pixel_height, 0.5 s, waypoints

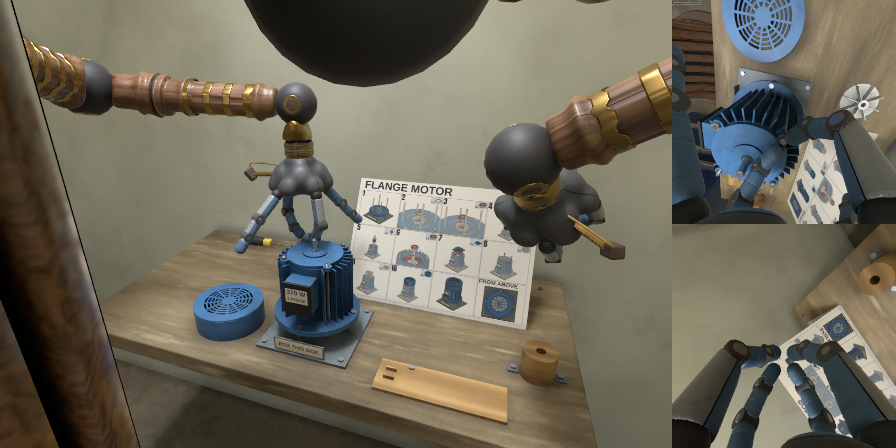R 358 281 629, 53 57 62, -84 27 47, 19, tips 0 -19 179, 19 0 178, 0 19 178, -20 0 178. L -77 377 807, 1 100 -8, -57 8 81, 14, tips 0 17 163, 145 0 159, 0 -16 162, -146 0 158. Base. Camera 569, -1 39 92, 100 2 0

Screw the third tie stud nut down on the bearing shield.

R553226288500500500501t500500500i500500500m500500500r500500500 L304239191486384514501t500500500i501500499m500500500r500500499 B500500500
